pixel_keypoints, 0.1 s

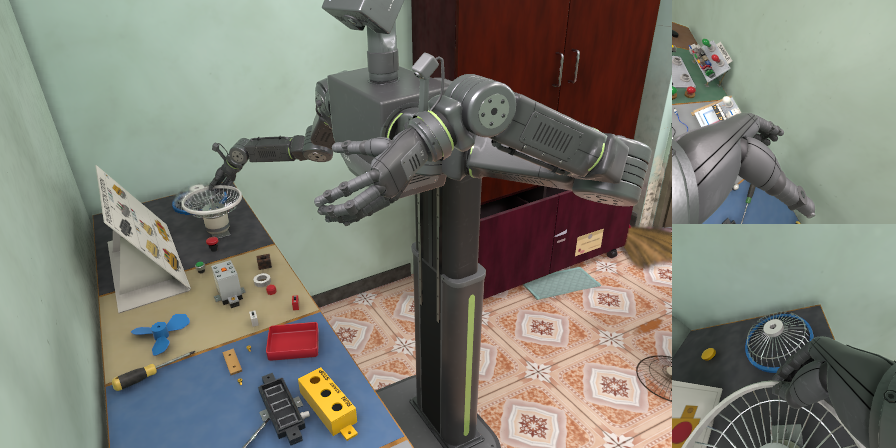R -436 -128 1872, -64 77 8, -6 -15 99, 0, tips 12 33 103, 18 44 106, 4 41 104, -11 41 101, -24 40 92. L -5 -62 669, -90 11 41, 19 -77 62, 81, tips 13 10 103, 18 -89 104, 3 -89 105, -11 -90 102, -24 -88 86. Base. Camera 891, -9 -87 -49

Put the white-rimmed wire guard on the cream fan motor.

R396408502375448502376448502t508535477i497470481m500496498r502495498l500499500 L588402500 B500500500
